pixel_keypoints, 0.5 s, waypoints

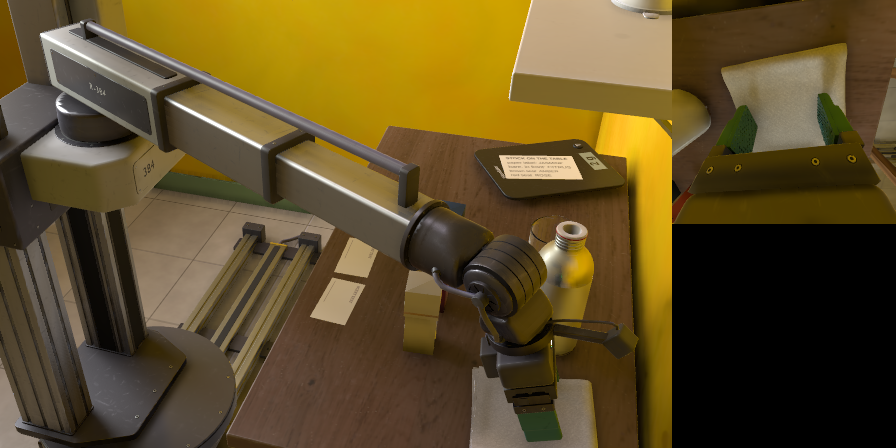R 234 201 851, 34 81 48, -20 56 -80, 76. Base. Camera 680, 0 -82 -57

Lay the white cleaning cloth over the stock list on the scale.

R679653506 B500500500
